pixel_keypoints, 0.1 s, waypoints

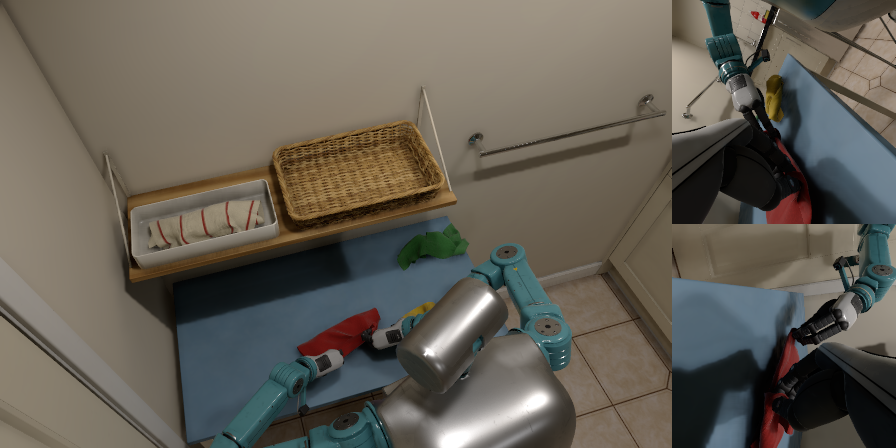R 109 315 1454, -30 4 95, -90 31 -30, 0, tips 15 48 121, 21 57 125, 4 56 124. L -17 382 1404, 0 22 98, -90 43 -10, 0, tips 16 -42 122, 20 -56 125, 5 -51 123. Base. Camera 1386, -3 -61 -79

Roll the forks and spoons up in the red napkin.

R554679509541666508535670508t505526484i498478489m501491496 L495716508492713507498708507t504470483i499523489m500506497 B500500500
